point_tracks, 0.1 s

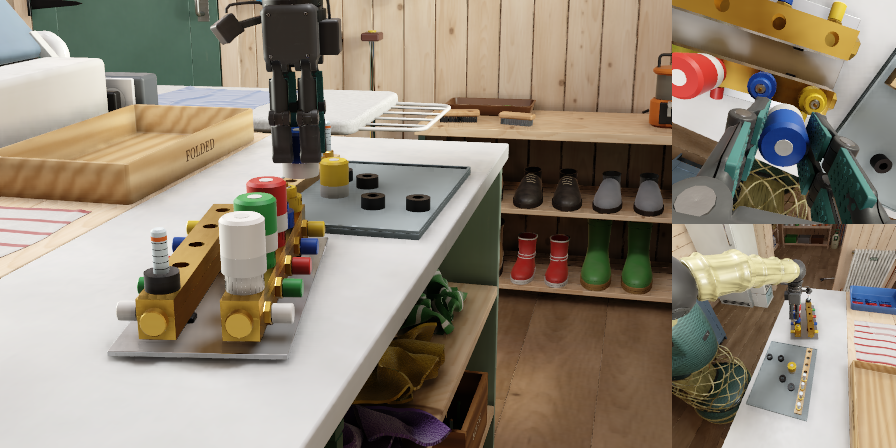R -40 -90 1050, 4 96 28, 11 -29 95, 37. Camera 350, -2 -96 -28
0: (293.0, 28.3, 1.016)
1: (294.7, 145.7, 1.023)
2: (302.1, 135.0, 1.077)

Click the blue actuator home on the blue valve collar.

0: (275.8, 31.8, 0.995)
1: (279.6, 148.0, 1.019)
2: (282.6, 144.1, 1.038)
